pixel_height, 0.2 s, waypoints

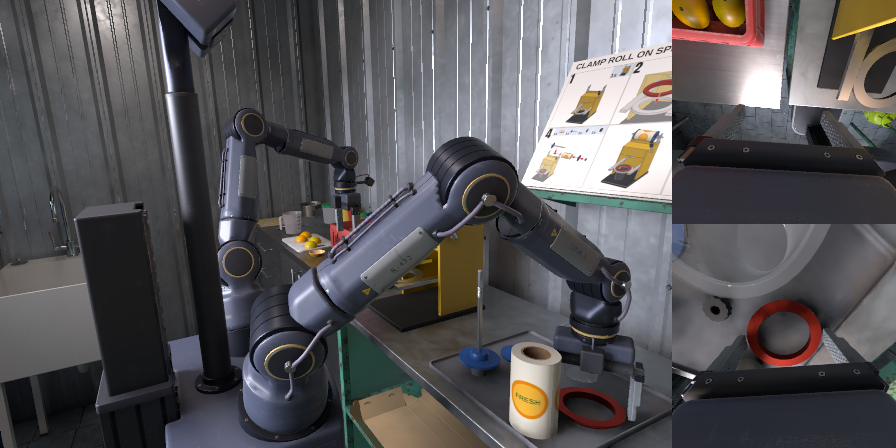R 404 466 621, 0 100 -1, 85 0 -52, 110. L 20 282 1228, 0 100 0, 40 0 -92, 110. Base. Camera 493, -1 21 98, 100 6 0

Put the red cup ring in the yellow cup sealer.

R587401025500500500500 L347230210 B500500500
